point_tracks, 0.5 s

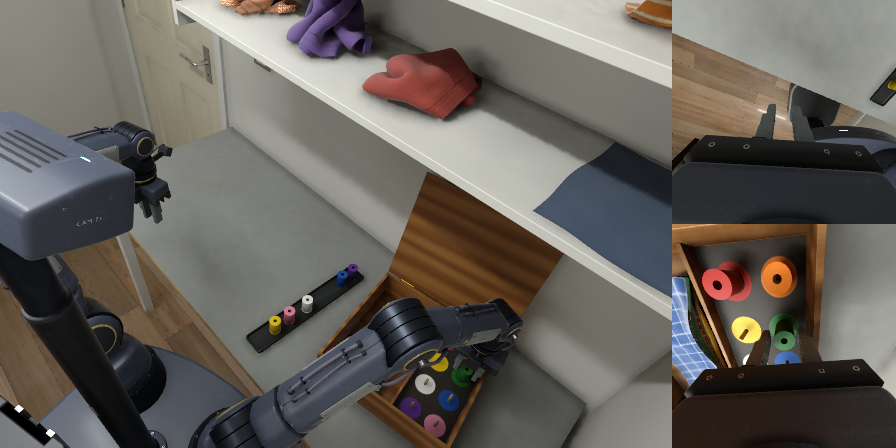R 318 355 1052, -10 70 71, 80 47 -36, 38. L -460 -22 1084, -10 70 70, 87 40 -28, 23. Base. Camera 1835, 10 -70 -70
0: (482.2, 343.9, 0.967)
1: (454.8, 361.7, 1.062)
2: (476.5, 375.9, 1.041)
10: (141.5, 177.0, 0.999)
11: (158.3, 217.6, 1.078)
12: (145.4, 210.8, 1.089)
base: (0.000, 0.000, 0.000)

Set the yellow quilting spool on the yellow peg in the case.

0: (476.8, 330.3, 0.938)
1: (449.2, 349.9, 1.034)
2: (471.5, 364.2, 1.013)
10: (141.4, 177.0, 0.999)
11: (158.2, 217.6, 1.078)
12: (145.3, 210.8, 1.089)
